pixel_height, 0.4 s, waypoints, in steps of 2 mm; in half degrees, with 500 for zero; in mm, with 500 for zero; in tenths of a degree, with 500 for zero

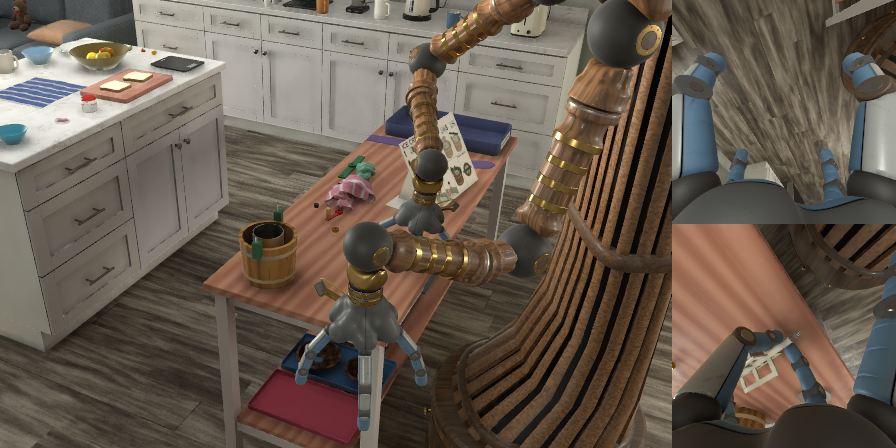R 225 1032 1614, -10 99 3, -29 0 -96, 10, tips 0 -15 179, 146 0 157, 0 15 179, -145 0 158. L 65 893 989, 0 100 0, -1 0 100, 195, tips 0 110 179, 110 0 179, 0 -110 179, -110 0 179. Base. Camera 1714, 1 50 87, 100 -2 0

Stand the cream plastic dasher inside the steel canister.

R410257341500500500490t500503499i495500504m500494497r503500503 L361376410500500500500 B500500500
